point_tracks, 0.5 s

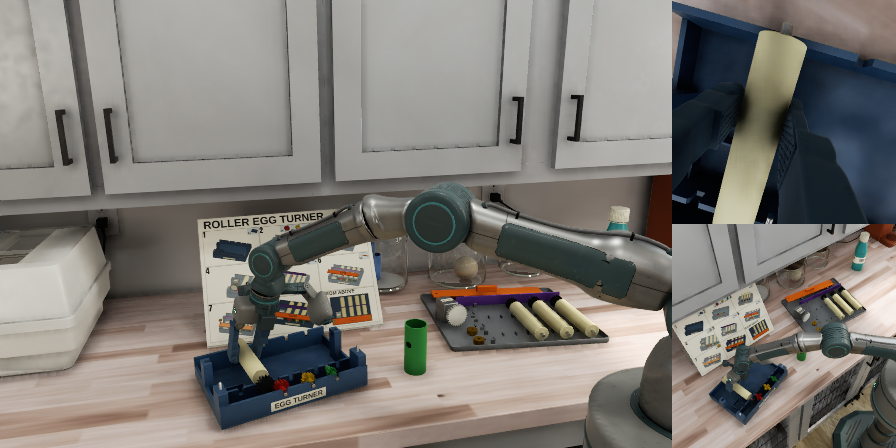R -187 294 1194, -22 89 39, 88 2 47, 34. Base. Camera 648, -2 -96 -26
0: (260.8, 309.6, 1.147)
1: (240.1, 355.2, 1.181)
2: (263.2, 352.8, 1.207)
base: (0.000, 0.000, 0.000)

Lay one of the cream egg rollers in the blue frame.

0: (261.1, 317.0, 1.152)
1: (247.8, 361.4, 1.194)
2: (256.4, 360.4, 1.204)
